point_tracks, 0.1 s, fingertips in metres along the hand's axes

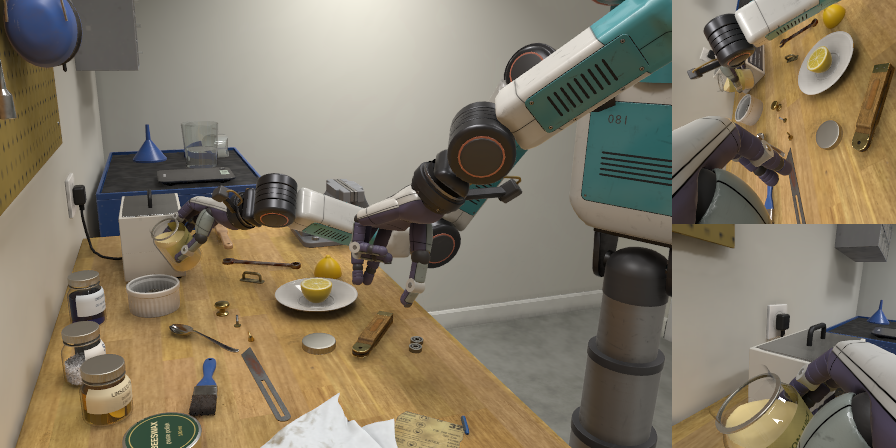R -290 34 1079, -69 72 12, -46 -56 69, 53, tips 15 11 123, 20 79 123, 4 79 123, -13 79 119, -27 74 108. L 61 76 751, -21 97 12, 62 23 -75, 66, tips 15 -7 122, 24 -88 123, 7 -88 123, -9 -31 78, -18 -32 71. Camera 445, 1 -96 -28
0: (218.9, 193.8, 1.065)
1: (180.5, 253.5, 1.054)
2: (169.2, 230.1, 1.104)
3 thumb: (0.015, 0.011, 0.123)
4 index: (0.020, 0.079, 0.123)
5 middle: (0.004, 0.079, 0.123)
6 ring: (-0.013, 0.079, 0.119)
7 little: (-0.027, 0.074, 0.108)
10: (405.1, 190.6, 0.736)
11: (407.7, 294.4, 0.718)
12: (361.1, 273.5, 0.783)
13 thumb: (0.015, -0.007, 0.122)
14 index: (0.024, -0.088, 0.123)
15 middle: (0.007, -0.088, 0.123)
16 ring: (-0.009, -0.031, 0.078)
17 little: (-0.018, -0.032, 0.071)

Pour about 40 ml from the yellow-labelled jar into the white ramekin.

0: (215.4, 198.7, 1.057)
1: (182.4, 258.6, 1.067)
2: (171.7, 238.0, 1.103)
3 thumb: (0.021, 0.063, 0.100)
4 index: (0.020, 0.045, 0.115)
5 middle: (0.005, 0.057, 0.118)
6 ring: (-0.013, 0.072, 0.118)
7 little: (-0.027, 0.072, 0.108)
10: (405.5, 190.7, 0.736)
11: (408.1, 294.6, 0.718)
12: (361.3, 273.5, 0.783)
14 index: (0.023, -0.088, 0.124)
